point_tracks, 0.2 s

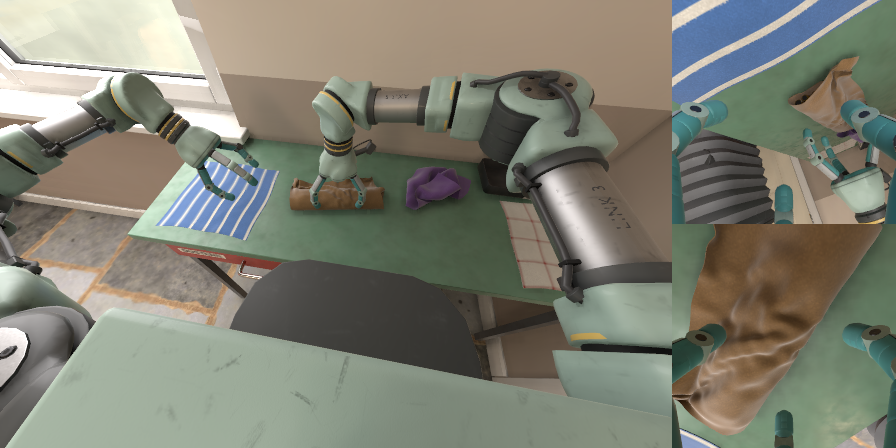R 5 -79 600, 0 56 83, 1 83 -56, 106, tips 0 -60 146, 53 31 146, -53 31 147. L -225 -110 553, 63 51 58, 16 -82 55, 103, tips 0 60 147, 51 -30 147, -51 -30 147. Base. Head 10 56. Camera 1247, 0 -56 -83
0: (337.2, 157.9, 0.501)
1: (336.5, 176.9, 0.636)
2: (337.3, 212.5, 0.565)
3: (0.000, -0.060, 0.146)
4: (0.053, 0.031, 0.146)
5: (-0.053, 0.031, 0.147)
10: (195.4, 143.7, 0.484)
11: (252.7, 162.1, 0.587)
12: (233.5, 197.4, 0.519)
13: (0.000, 0.060, 0.147)
14: (0.051, -0.030, 0.147)
15: (-0.051, -0.030, 0.147)
base: (0.000, 0.000, 0.000)
head: (0.173, 0.976)

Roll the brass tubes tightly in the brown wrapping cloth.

0: (337.0, 162.6, 0.513)
1: (336.4, 180.4, 0.648)
2: (337.2, 215.5, 0.578)
5: (-0.053, 0.031, 0.146)
10: (195.3, 143.7, 0.484)
11: (252.7, 162.0, 0.587)
12: (233.4, 197.4, 0.519)
